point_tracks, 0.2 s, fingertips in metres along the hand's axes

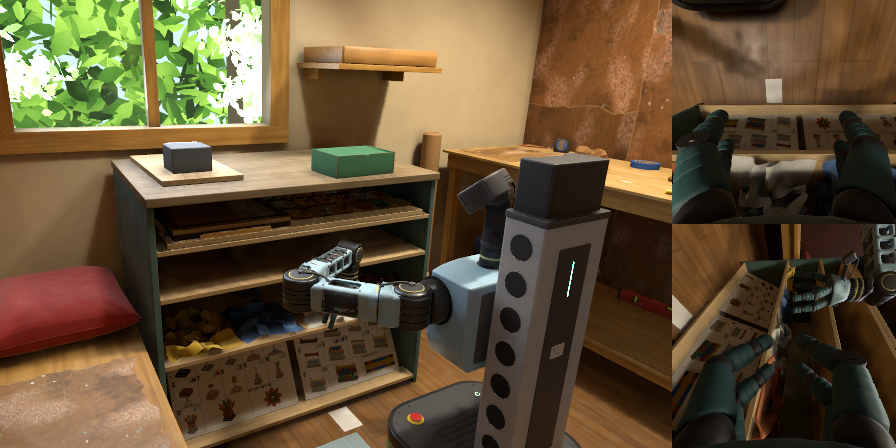R 290 292 1660, -99 10 2, -10 -95 -30, 21, tips 19 -18 131, 19 19 131, -19 19 131, -19 -19 131. L 33 297 1591, -4 95 30, -87 12 -49, 112, tips 18 66 131, 19 -66 131, -19 -66 131, -19 66 131. Base. Camera 1180, 4 -96 -29
0: (459.3, 307.8, 1.658)
1: (423.3, 316.9, 1.666)
2: (422.7, 305.8, 1.654)
3 thumb: (0.019, -0.018, 0.131)
4 index: (0.019, 0.019, 0.131)
5 middle: (-0.019, 0.019, 0.131)
6 ring: (-0.019, -0.019, 0.131)
10: (347.1, 281.8, 1.556)
11: (327.1, 321.1, 1.559)
12: (362.8, 312.5, 1.623)
13 thumb: (0.018, 0.066, 0.131)
14 index: (0.019, -0.066, 0.131)
15 middle: (-0.019, -0.066, 0.131)
16 ring: (-0.019, 0.066, 0.131)
base: (0.000, 0.000, 0.000)

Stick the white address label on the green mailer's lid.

0: (458.5, 315.6, 1.665)
1: (422.6, 324.7, 1.674)
2: (421.9, 313.5, 1.661)
3 thumb: (0.019, -0.019, 0.131)
4 index: (0.019, 0.020, 0.131)
10: (346.8, 290.2, 1.564)
11: (327.0, 329.2, 1.567)
12: (362.5, 320.3, 1.631)
14 index: (0.019, -0.065, 0.131)
